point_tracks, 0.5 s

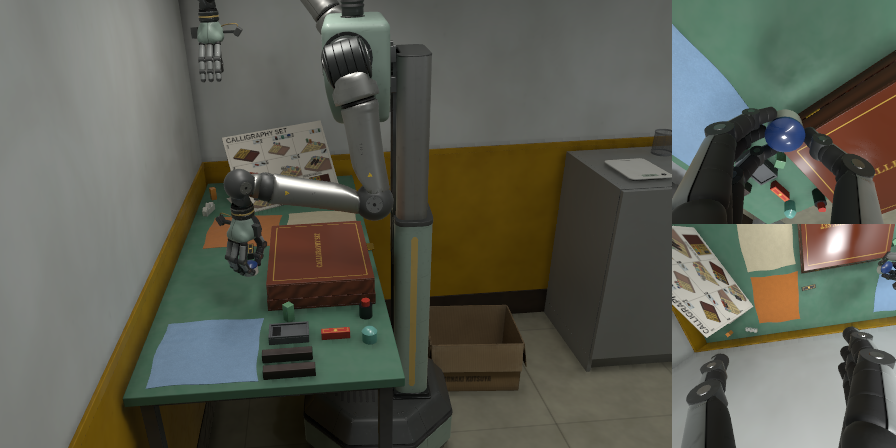R -368 -465 1726, 4 90 42, -1 42 -91, 126, tips 0 -75 145, 23 74 147, 0 74 147, -23 74 147. L -232 111 1510, 4 90 43, 60 -37 71, 39, tips 0 29 145, 23 -17 146, 0 -27 146, -23 -12 146. Base. Camera 858, -4 -90 -42
0: (209.5, 29.7, 1.675)
1: (219.4, 66.8, 1.792)
2: (209.8, 75.4, 1.660)
3: (0.000, -0.075, 0.145)
4: (0.023, 0.074, 0.147)
5: (0.000, 0.074, 0.147)
6: (-0.023, 0.074, 0.147)
10: (243.4, 224.0, 1.459)
11: (256.2, 259.8, 1.531)
12: (240.6, 269.0, 1.490)
13: (0.000, 0.029, 0.145)
14: (0.023, -0.017, 0.146)
15: (0.000, -0.027, 0.146)
16: (-0.023, -0.012, 0.146)
base: (0.000, 0.000, 0.000)

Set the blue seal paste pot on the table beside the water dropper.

0: (209.5, 29.7, 1.675)
1: (219.5, 66.7, 1.792)
2: (209.8, 75.4, 1.660)
10: (262.9, 241.7, 1.364)
11: (271.7, 279.8, 1.434)
12: (263.5, 288.6, 1.397)
13: (0.000, 0.015, 0.141)
14: (0.023, -0.009, 0.143)
15: (0.000, -0.019, 0.144)
16: (-0.023, -0.007, 0.144)
